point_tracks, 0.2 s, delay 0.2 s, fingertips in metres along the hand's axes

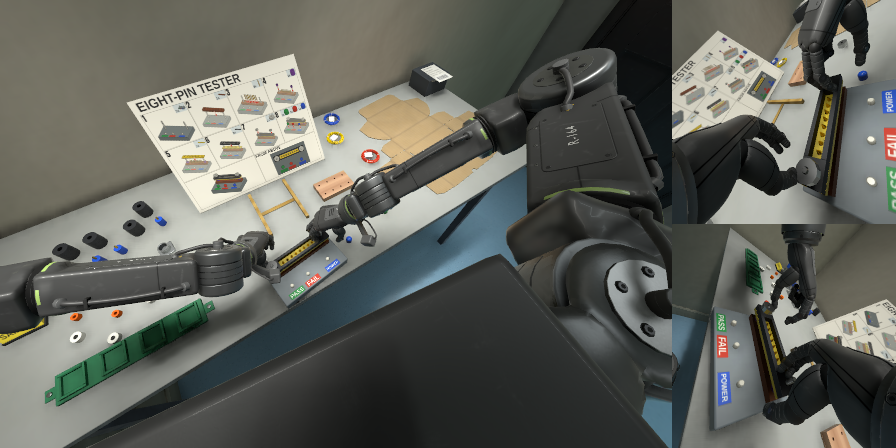R -22 35 617, -2 51 86, -99 -10 4, 42, tips 13 12 104, 20 65 105, 5 66 105, -8 34 55, -18 33 50. L -166 79 584, 0 51 86, -4 86 -51, 29, tips 12 -26 102, 20 -67 106, 6 -67 105, -8 -34 55, -18 -33 49. Base. Camera 1433, 0 -51 -86
0: (325.5, 210.7, 0.513)
1: (338.3, 238.1, 0.616)
2: (314.1, 235.6, 0.618)
3 thumb: (0.013, 0.012, 0.104)
4 index: (0.020, 0.065, 0.105)
5 middle: (0.005, 0.066, 0.105)
6 ring: (-0.008, 0.034, 0.055)
7 little: (-0.018, 0.033, 0.050)
10: (250.7, 231.8, 0.482)
11: (263.5, 265.7, 0.572)
12: (267.2, 246.9, 0.597)
13 thumb: (0.012, -0.026, 0.102)
14 index: (0.020, -0.067, 0.106)
15 middle: (0.006, -0.067, 0.105)
16 ring: (-0.008, -0.034, 0.055)
17 little: (-0.018, -0.033, 0.049)
base: (0.000, 0.000, 0.000)

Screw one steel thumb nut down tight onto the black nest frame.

0: (326.4, 212.4, 0.518)
1: (340.4, 239.5, 0.620)
2: (314.9, 237.0, 0.623)
4 index: (0.020, 0.068, 0.105)
5 middle: (0.005, 0.071, 0.107)
10: (253.5, 233.6, 0.480)
11: (264.9, 273.5, 0.562)
12: (270.7, 243.4, 0.603)
13 thumb: (0.032, 0.003, 0.102)
14 index: (0.020, -0.067, 0.105)
